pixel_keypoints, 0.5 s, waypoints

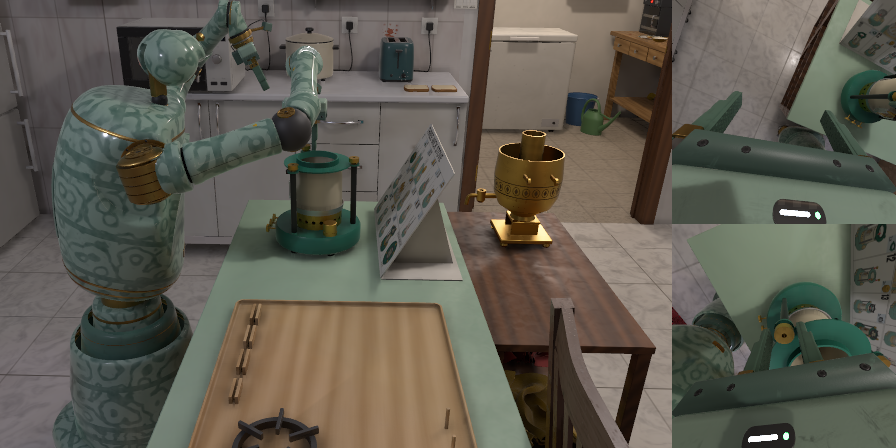R -80 -207 1620, -1 91 41, 100 4 -7, 34. L -215 -421 1822, 41 80 44, 18 40 -90, 110. Base. Camera 705, 1 -91 -41

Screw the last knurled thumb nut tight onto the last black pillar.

R468314500463385486475378513 L408231500 B500500500
